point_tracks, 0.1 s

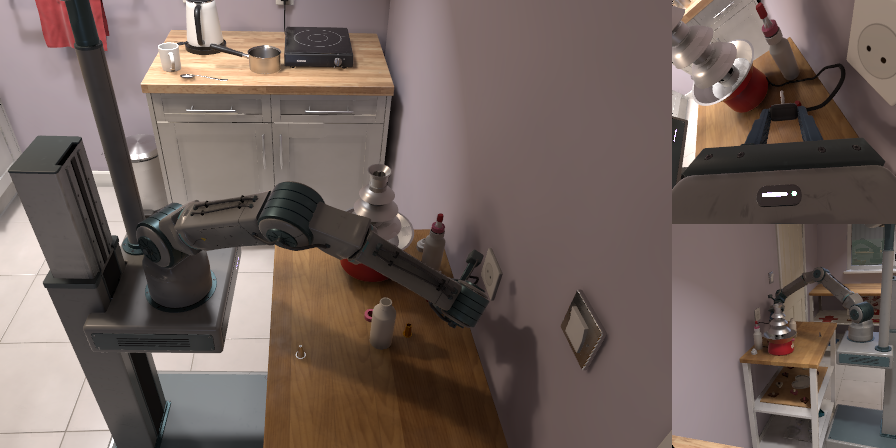R 228 137 1178, -3 -4 100, 91 41 4, 39. Base. Camera 975, 4 -78 -63
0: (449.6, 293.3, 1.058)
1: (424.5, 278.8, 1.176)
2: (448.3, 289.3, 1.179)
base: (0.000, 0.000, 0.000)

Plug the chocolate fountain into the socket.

0: (449.9, 297.2, 1.053)
1: (430.0, 277.6, 1.171)
2: (448.1, 289.3, 1.174)
